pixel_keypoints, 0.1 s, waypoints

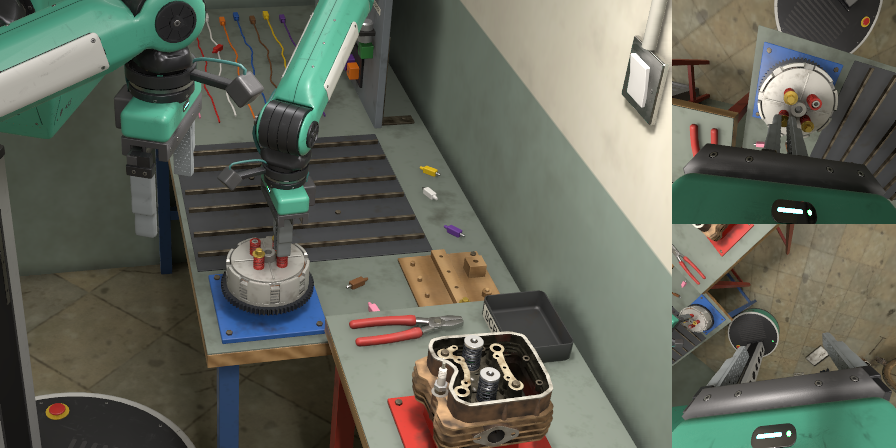R -177 -32 1162, -6 82 56, -20 54 -82, 110. L -84 33 1740, -6 83 56, -29 -55 78, 9. Base. Camera 1138, 5 -83 -56

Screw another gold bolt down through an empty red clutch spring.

R327300500 L448442504447533502444544506 B500499500
